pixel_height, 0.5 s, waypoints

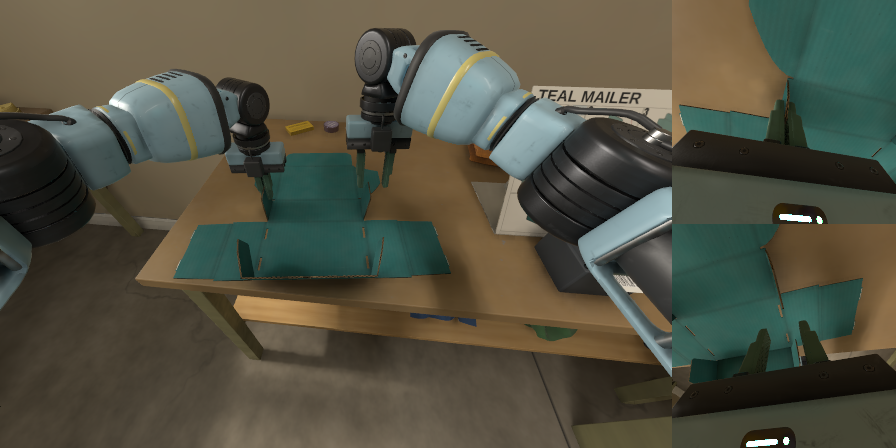R 75 314 402, 0 99 -17, 100 0 2, 39. L -164 390 450, 1 100 -3, 100 -1 2, 2. Base. Head 0 48. Camera 439, 0 74 67, 100 0 0

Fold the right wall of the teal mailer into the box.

R372179125500500500500 L265192059525499501498 B500500500
